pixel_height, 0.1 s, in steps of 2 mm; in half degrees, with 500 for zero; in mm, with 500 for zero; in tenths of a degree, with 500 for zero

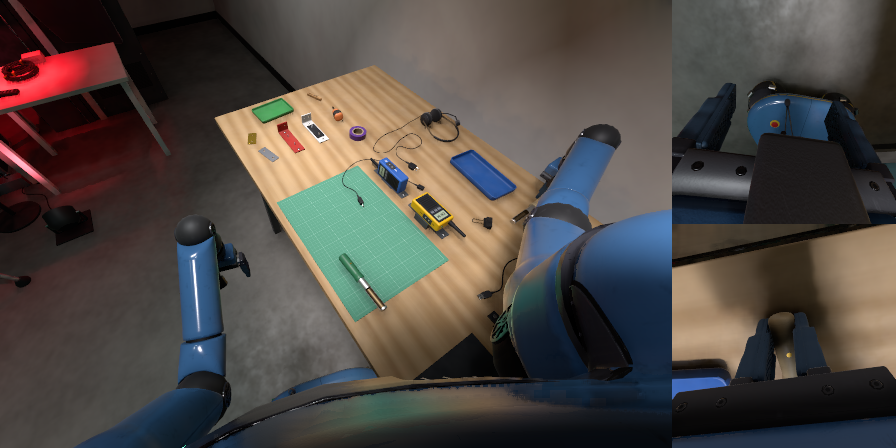R 629 644 545, 11 99 8, 54 0 -84, 23. L -300 725 329, 0 100 0, 96 0 29, 94. Base. Camera 1462, 0 82 57, 100 0 0

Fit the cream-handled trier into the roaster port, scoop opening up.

R550192419500500500493 B500500500
